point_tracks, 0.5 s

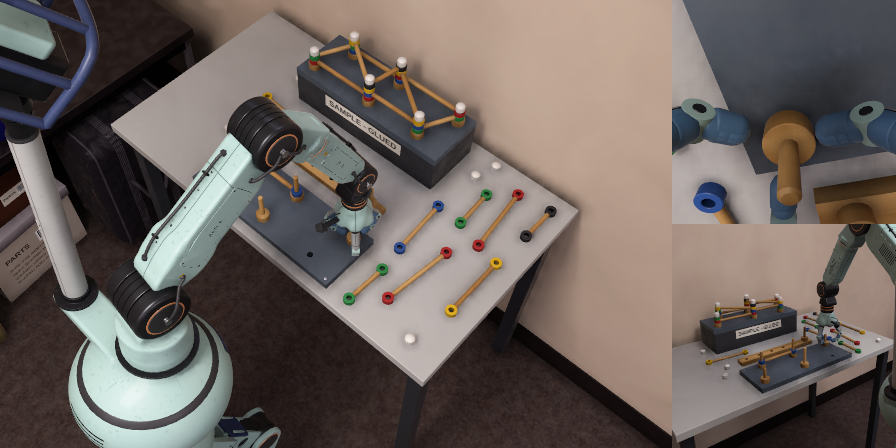R 42 33 1823, 1 56 83, -6 -82 56, 43, tips 0 -31 133, 25 14 132, -25 14 132. Base. Camera 1576, -1 -55 -83
0: (353.2, 207.7, 1.723)
1: (353.5, 247.9, 1.805)
2: (351.6, 225.9, 1.840)
3: (0.000, -0.031, 0.133)
4: (0.025, 0.014, 0.132)
5: (-0.025, 0.014, 0.132)
base: (0.000, 0.000, 0.000)

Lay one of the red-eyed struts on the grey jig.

0: (360.8, 231.0, 1.678)
1: (364.4, 271.0, 1.760)
2: (355.4, 247.8, 1.796)
3: (0.000, -0.032, 0.132)
4: (0.027, 0.016, 0.132)
5: (-0.028, 0.016, 0.132)
